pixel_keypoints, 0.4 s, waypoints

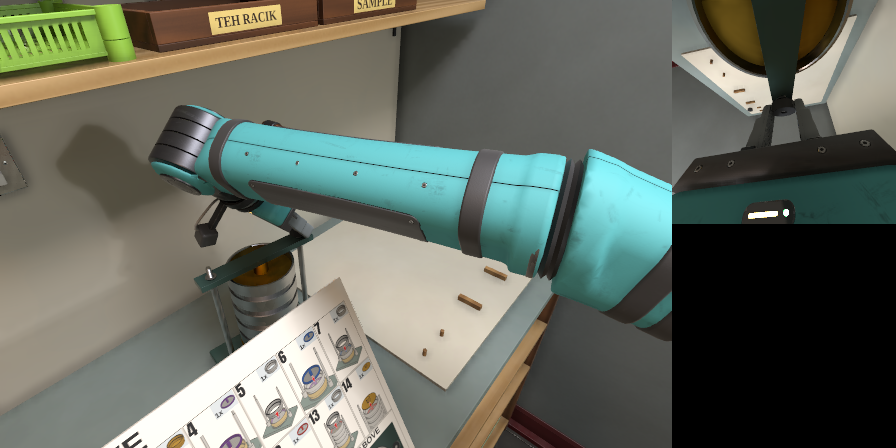R -64 2 629, 43 38 82, -76 -33 56, 30. Base. Camera 1407, -3 -83 -56

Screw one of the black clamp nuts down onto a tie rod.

R406443536467515487452488518 B500500500
